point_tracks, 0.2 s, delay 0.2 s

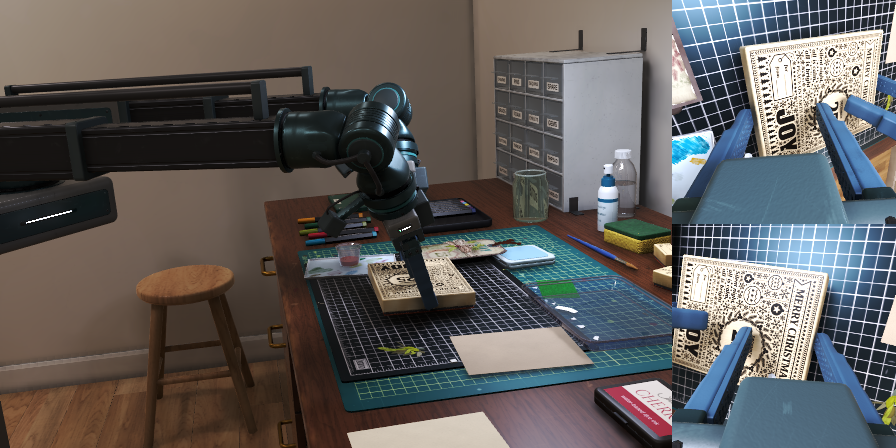R 115 80 993, 32 76 57, 21 53 -82, 59. L 109 49 1103, 11 97 -23, 4 -24 -97, 59. Camera 381, -7 -97 -25
0: (396.3, 214.3, 0.924)
1: (411.9, 265.6, 1.025)
2: (429.6, 300.9, 0.960)
10: (398.2, 179.2, 1.131)
11: (412.2, 250.7, 1.065)
12: (404.7, 260.9, 1.142)

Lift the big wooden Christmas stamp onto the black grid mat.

0: (396.3, 221.2, 0.935)
1: (410.6, 268.9, 1.038)
2: (428.0, 303.9, 0.978)
10: (398.9, 186.2, 1.128)
11: (413.0, 256.6, 1.059)
12: (406.2, 268.3, 1.132)
